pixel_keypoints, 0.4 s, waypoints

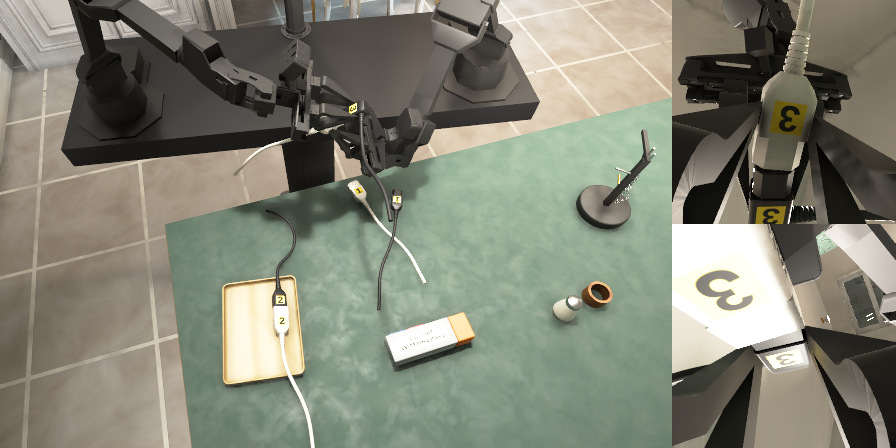R 28 -203 780, 96 13 25, 2 -92 39, 25. L -2 -185 821, -69 -18 -70, 15 91 -38, 28. Camera 1644, -1 -52 -85

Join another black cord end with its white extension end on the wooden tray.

R448303489513340498513314498 L537381503499365505495338502
